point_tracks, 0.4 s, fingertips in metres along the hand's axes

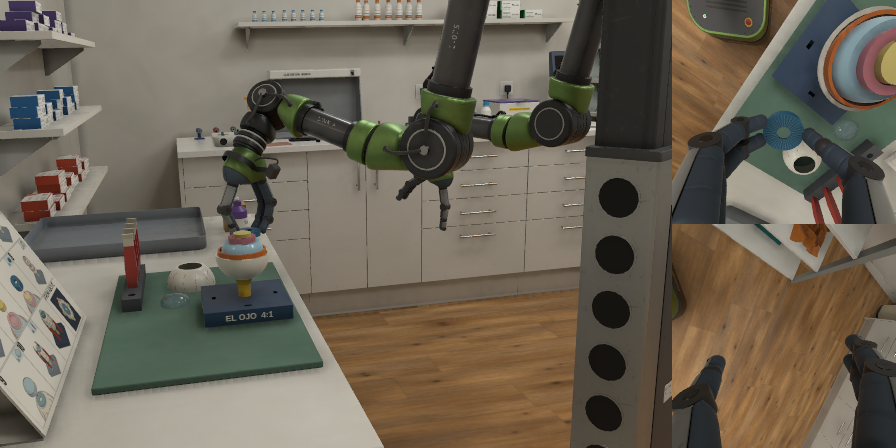R 226 -38 1808, -28 82 50, -65 -54 53, 126, tips 0 -75 146, 12 74 147, -12 74 147. L -168 5 1322, 2 97 24, -69 19 -70, 37, tips 0 28 145, 12 -26 147, -12 -26 147. Base. Camera 448, -2 -97 -23
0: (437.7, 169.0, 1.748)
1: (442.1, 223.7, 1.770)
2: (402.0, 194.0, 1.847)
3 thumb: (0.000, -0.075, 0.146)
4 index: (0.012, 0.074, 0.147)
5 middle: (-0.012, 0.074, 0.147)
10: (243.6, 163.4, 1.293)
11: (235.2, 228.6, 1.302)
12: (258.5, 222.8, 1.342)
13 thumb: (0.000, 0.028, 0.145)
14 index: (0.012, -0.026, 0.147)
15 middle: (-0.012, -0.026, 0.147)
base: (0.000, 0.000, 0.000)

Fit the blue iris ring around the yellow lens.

0: (437.6, 169.0, 1.748)
1: (442.0, 223.6, 1.769)
2: (401.9, 193.9, 1.847)
10: (236.7, 135.7, 1.206)
11: (232.2, 205.1, 1.219)
12: (249.3, 200.8, 1.251)
13 thumb: (0.000, 0.022, 0.144)
14 index: (0.012, -0.020, 0.146)
15 middle: (-0.012, -0.021, 0.146)
